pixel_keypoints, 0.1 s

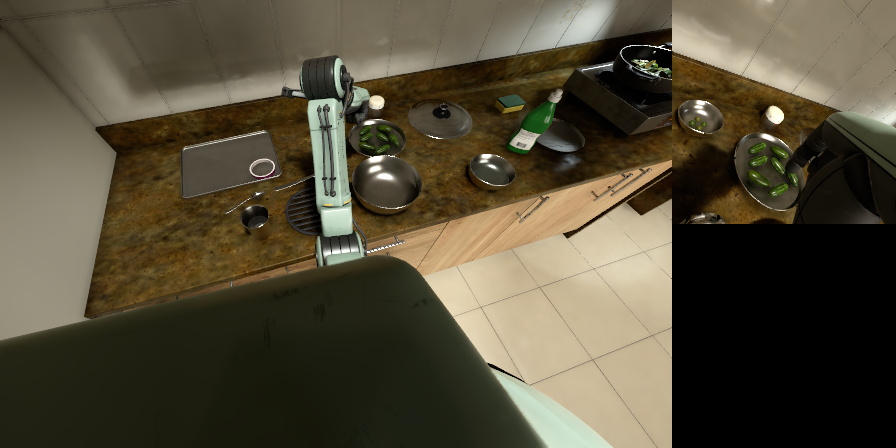R 28 -263 728, 7 45 89, 42 -82 38, 63, tips 19 0 149, 19 112 150, 8 53 89, -13 48 80. Base. Head 76 58. Camera 1526, 0 -53 -85

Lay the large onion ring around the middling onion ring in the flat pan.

R484312540481383530496352534t500499500i500500500m499500499r500500500 B500500500
